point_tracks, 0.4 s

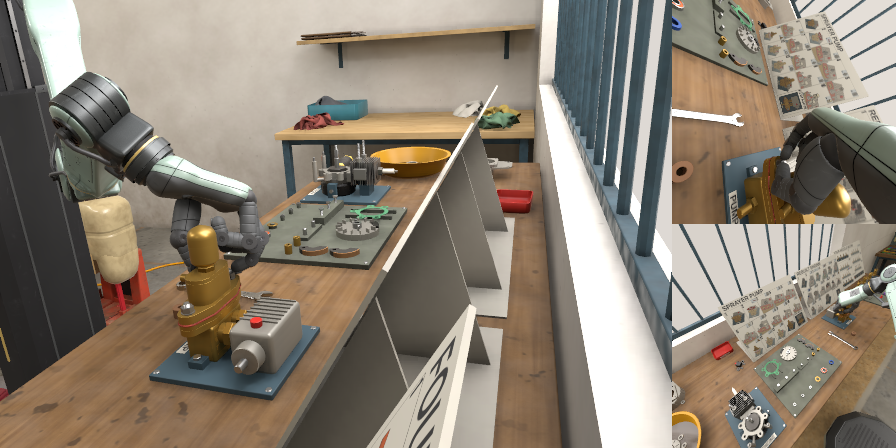R -134 67 694, 21 98 0, 92 -20 33, 0, tips 23 41 129, 26 67 131, 9 53 81, -14 50 72. Base. Camera 363, -7 -95 -32
0: (211.6, 184.3, 0.694)
1: (223.5, 276.9, 0.691)
2: (238.8, 273.3, 0.697)
3: (0.023, 0.041, 0.129)
4: (0.026, 0.067, 0.131)
5: (0.009, 0.053, 0.081)
6: (-0.014, 0.050, 0.072)
base: (0.000, 0.000, 0.000)

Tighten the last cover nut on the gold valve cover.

0: (211.8, 186.0, 0.695)
1: (223.7, 278.5, 0.692)
2: (238.9, 274.9, 0.698)
3: (0.024, 0.054, 0.122)
4: (0.028, 0.052, 0.122)
5: (0.008, 0.053, 0.081)
6: (-0.014, 0.051, 0.071)
